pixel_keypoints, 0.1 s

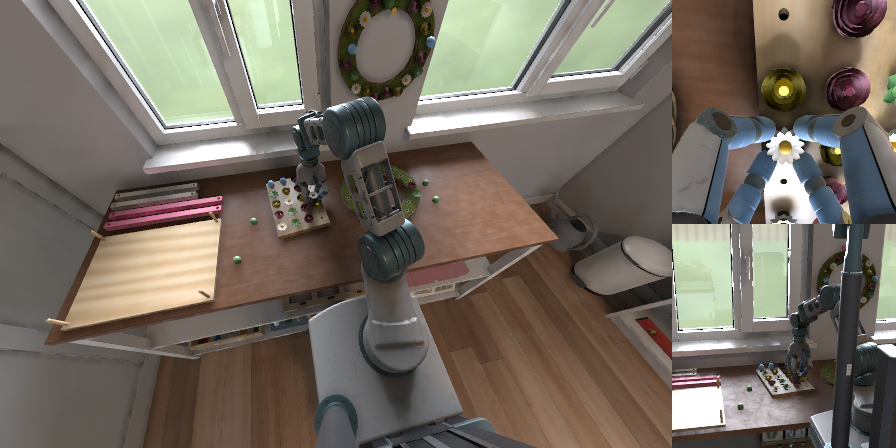R -90 -120 895, 0 57 82, -90 -36 24, 31, tips 0 -24 158, 26 0 158, 0 26 158, -23 0 159. Base. Camera 1490, 0 -57 -82

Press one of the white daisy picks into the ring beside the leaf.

R474419500480456502473452498t500505498i492500497m500492497r510500496 B500500500
